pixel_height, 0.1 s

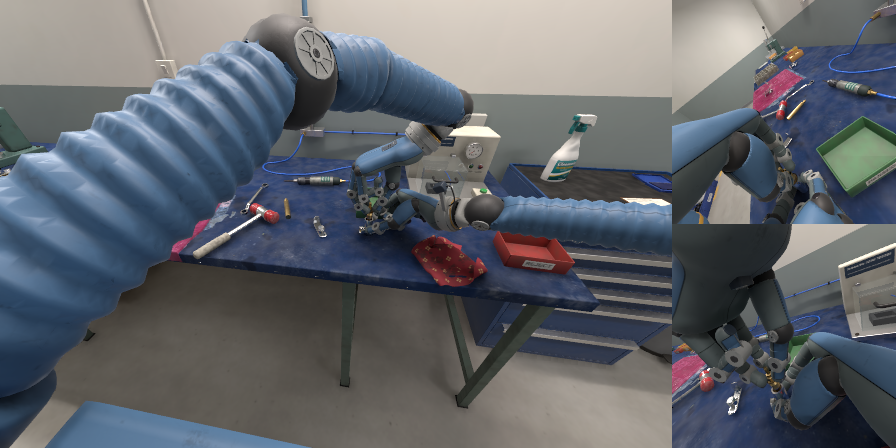R 111 454 614, -79 62 5, 7 0 100, 8, tips 27 51 197, 30 97 200, 11 72 101, -18 68 90. L 103 384 616, -6 100 -3, 99 5 -14, 3, tips 26 -57 197, 41 -83 199, 11 -88 199, -18 -69 89. Camera 491, 0 59 81, 100 0 0

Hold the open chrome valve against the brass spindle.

R371224036500500500492t502518495i503481494m500500500r500499500 L370205103500500500497t501490497i499506498m500506497r500500500
